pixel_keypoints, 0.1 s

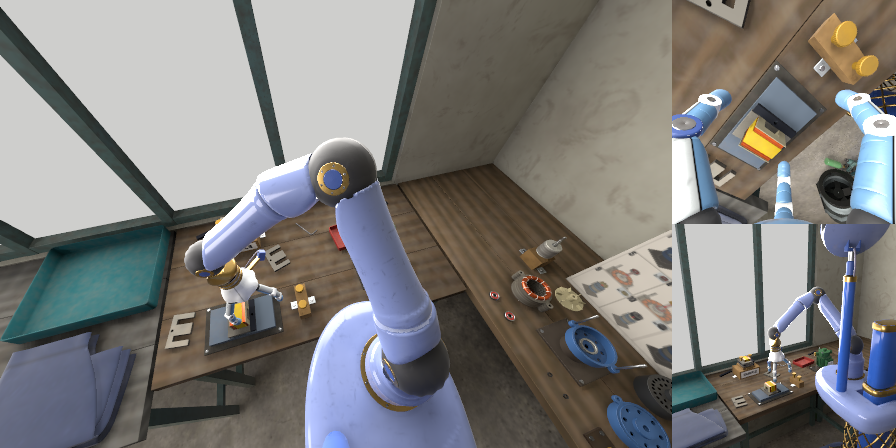R -233 213 653, 9 58 81, 48 69 -54, 127, tips 0 -72 146, 61 35 147, -62 36 147. Base. Camera 755, 0 -61 -79

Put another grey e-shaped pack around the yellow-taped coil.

R401570514420559519417635504t500499501i500500500m500500500
